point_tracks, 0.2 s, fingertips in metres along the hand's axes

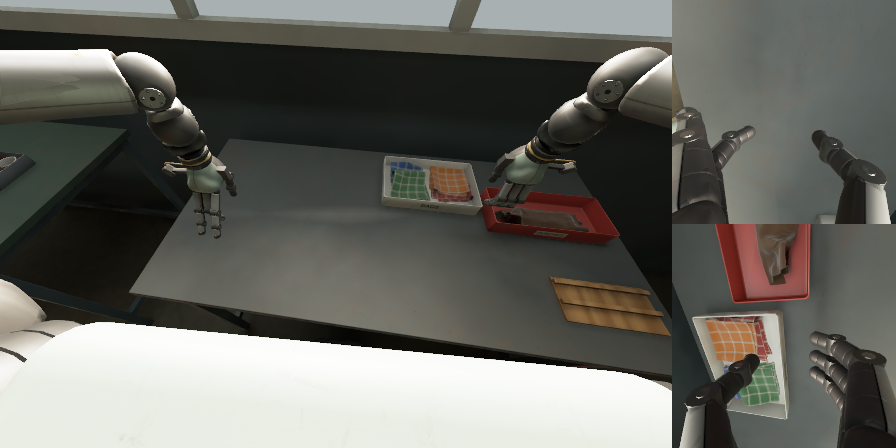R 439 -95 616, 3 39 92, -13 92 -38, 57, tips 0 -38 145, 23 37 147, 0 37 147, -23 37 147. L -296 -56 607, 0 55 84, 13 -83 54, 65, tips 0 42 145, 23 -95 136, 0 -41 147, -23 -102 129. Base. Head 5 56. Camera 1443, 0 -56 -83
0: (528.2, 160.5, 0.505)
1: (492.8, 176.8, 0.630)
2: (496.7, 200.9, 0.601)
3 thumb: (0.000, -0.038, 0.145)
4 index: (0.023, 0.037, 0.147)
5 middle: (0.000, 0.037, 0.147)
6 ring: (-0.023, 0.037, 0.147)
10: (203.7, 169.3, 0.506)
11: (231.6, 190.6, 0.630)
12: (219.2, 215.2, 0.584)
13 thumb: (0.000, 0.042, 0.145)
14 index: (0.023, -0.095, 0.136)
15 middle: (0.000, -0.041, 0.147)
16 ring: (-0.023, -0.102, 0.129)
base: (0.000, 0.000, 0.000)
head: (0.086, 0.978)

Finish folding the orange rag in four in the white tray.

0: (529.8, 164.7, 0.491)
1: (492.8, 178.5, 0.620)
2: (498.6, 210.0, 0.580)
3 thumb: (0.000, -0.051, 0.145)
4 index: (0.023, 0.049, 0.147)
5 middle: (0.000, 0.049, 0.147)
6 ring: (-0.023, 0.049, 0.147)
10: (201.0, 170.0, 0.497)
11: (231.3, 188.5, 0.627)
12: (215.3, 220.0, 0.569)
13 thumb: (0.000, 0.055, 0.145)
14 index: (0.023, -0.100, 0.132)
15 middle: (0.000, -0.053, 0.147)
16 ring: (-0.023, -0.103, 0.129)
